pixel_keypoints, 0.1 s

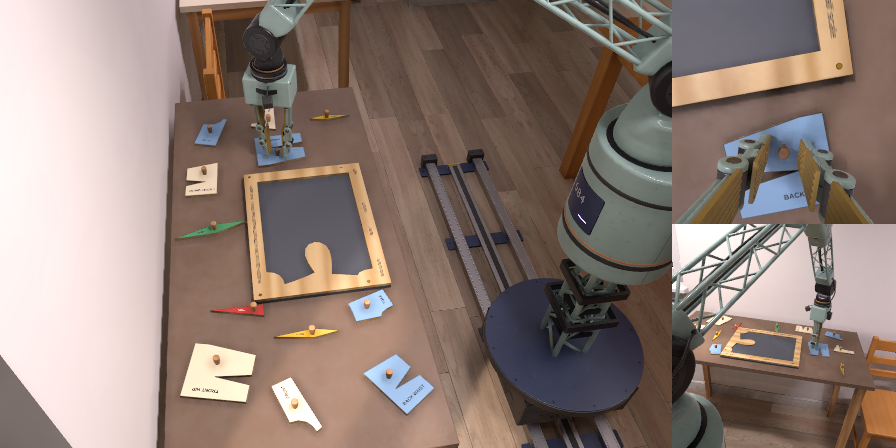R -162 -211 1665, 0 67 74, -99 -11 11, 36. Camera 1123, 0 -68 -74

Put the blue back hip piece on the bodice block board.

R437333503450388503430384503
